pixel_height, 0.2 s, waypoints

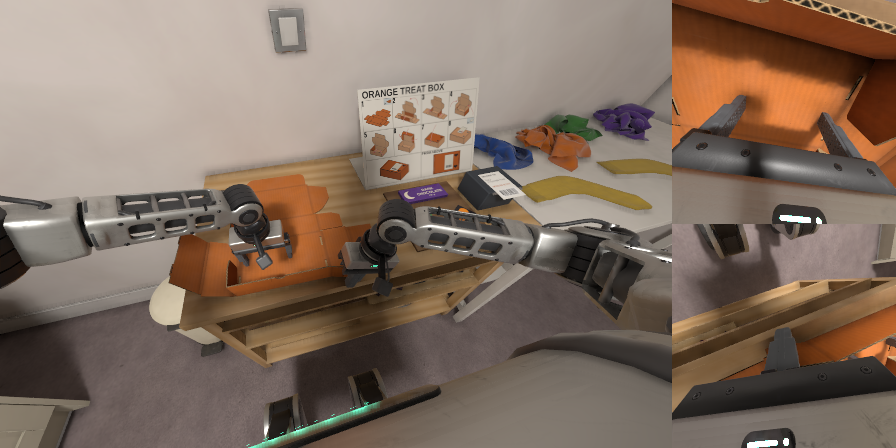R 34 487 235, -33 94 -7, -92 -33 -21, 0. L -177 500 310, -2 100 9, -98 0 -22, 100. Base. Head -15 50. Camera 515, 0 76 65, 100 0 0

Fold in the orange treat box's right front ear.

R351268025500500500501 L268259001500500500501 B500500500
